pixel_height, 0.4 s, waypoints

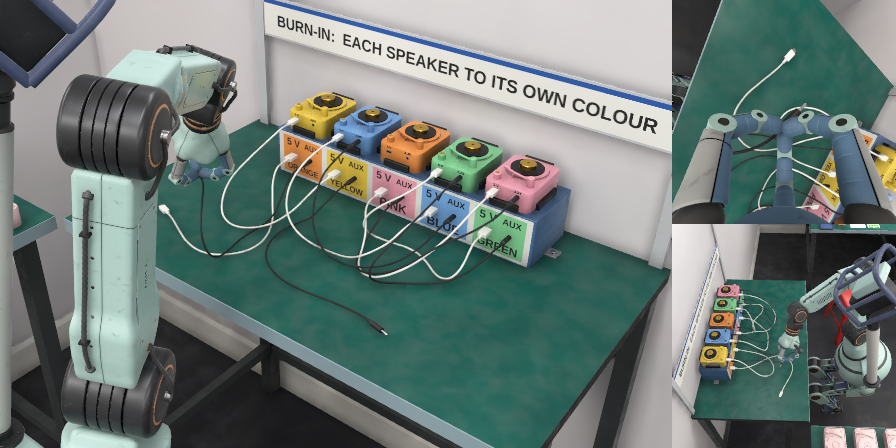R -233 706 1240, -18 90 41, 63 -21 74, 1, tips 0 -9 132, 6 3 130, -8 5 132. Base. Camera 828, 0 54 84, 100 -1 0

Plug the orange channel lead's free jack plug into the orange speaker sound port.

R271170130502552499499t500505497i496498498m507495495
